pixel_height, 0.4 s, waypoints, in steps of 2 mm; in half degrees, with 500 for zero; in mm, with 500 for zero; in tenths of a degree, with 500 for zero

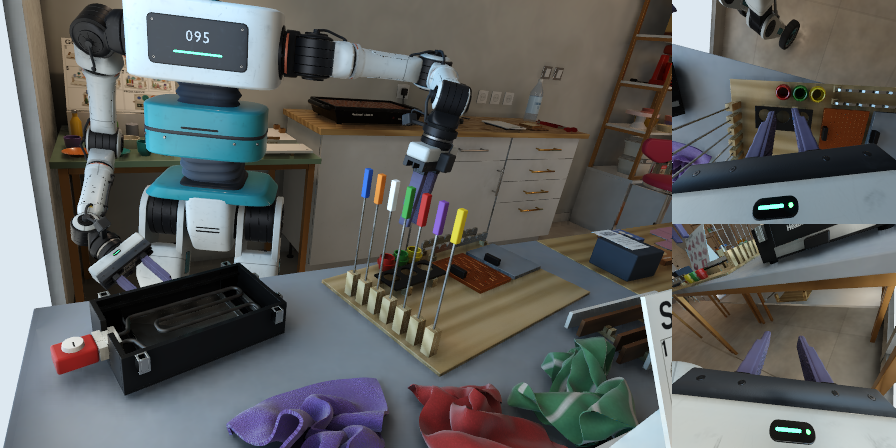R -310 565 828, 84 39 -39, -54 43 -73, 50. L 200 337 879, -13 99 0, 66 9 75, 30. Base. Camera 1241, 4 38 92, 99 -11 0

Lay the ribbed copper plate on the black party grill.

R167298338 L462253416499522484500
